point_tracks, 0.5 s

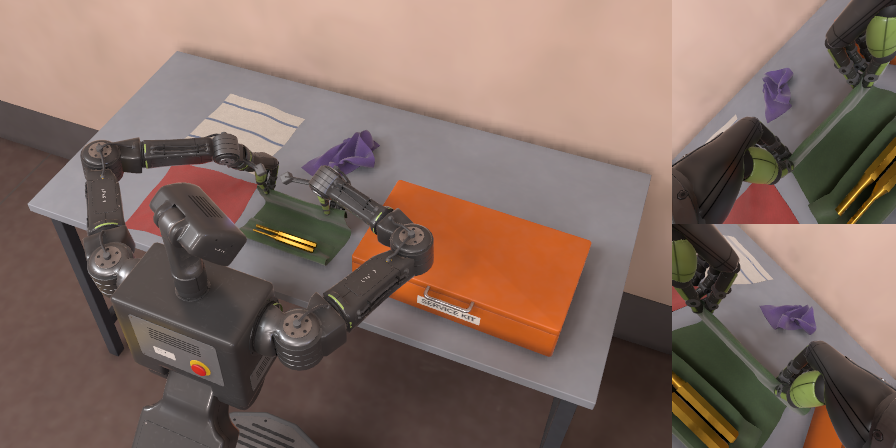R -23 -41 2026, -3 68 73, 21 -71 67, 0, tips 14 40 125, 19 52 126, 4 51 126, -12 47 121, -28 49 110. L -182 -95 2082, 5 71 70, -67 55 -51, 0, tips 15 -40 125, 19 -52 126, 5 -50 125, -12 -47 122, -28 -49 109. Base. Camera 1562, -2 -67 -74
0: (327.4, 174.0, 1.939)
1: (325.5, 210.0, 2.019)
2: (327.2, 204.7, 2.033)
3: (0.014, 0.040, 0.125)
4: (0.019, 0.052, 0.126)
5: (0.004, 0.051, 0.126)
6: (-0.012, 0.047, 0.121)
7: (-0.028, 0.049, 0.110)
10: (262.4, 153.2, 1.998)
11: (265.0, 189.6, 2.077)
12: (270.3, 185.7, 2.087)
13: (0.015, -0.040, 0.125)
14: (0.019, -0.052, 0.126)
15: (0.005, -0.050, 0.125)
16: (-0.012, -0.047, 0.122)
17: (-0.028, -0.049, 0.109)
base: (0.000, 0.000, 0.000)

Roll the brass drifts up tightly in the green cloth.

0: (320.1, 184.3, 1.911)
1: (317.6, 222.0, 1.987)
2: (319.3, 216.9, 2.001)
3: (0.018, 0.069, 0.112)
4: (0.020, 0.034, 0.118)
5: (0.005, 0.044, 0.122)
7: (-0.028, 0.050, 0.110)
10: (253.5, 162.7, 1.971)
11: (255.1, 200.5, 2.045)
12: (260.5, 196.8, 2.056)
13: (0.018, -0.067, 0.113)
14: (0.019, -0.035, 0.119)
15: (0.004, -0.044, 0.122)
17: (-0.027, -0.049, 0.109)
